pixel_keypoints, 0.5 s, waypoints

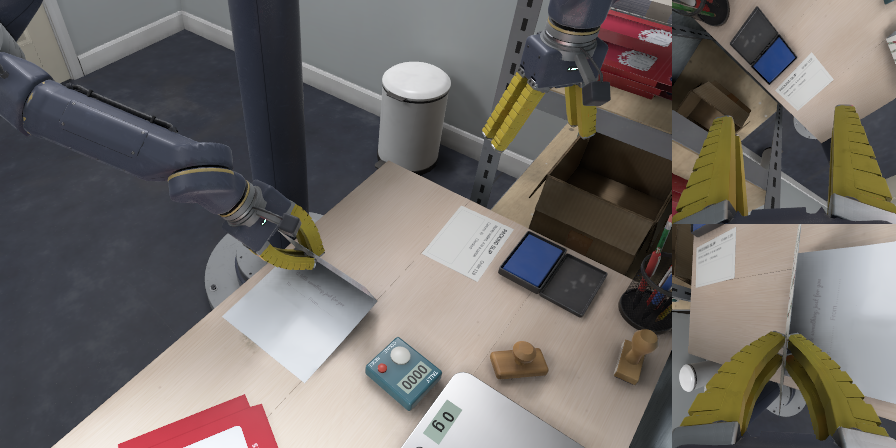R -41 52 898, 60 51 62, -56 82 -13, 0. L 295 -127 812, 0 70 71, -97 18 -17, 110. Camera 1434, 0 -70 -71

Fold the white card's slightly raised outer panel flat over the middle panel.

R401517469470530467464552475 L722260500
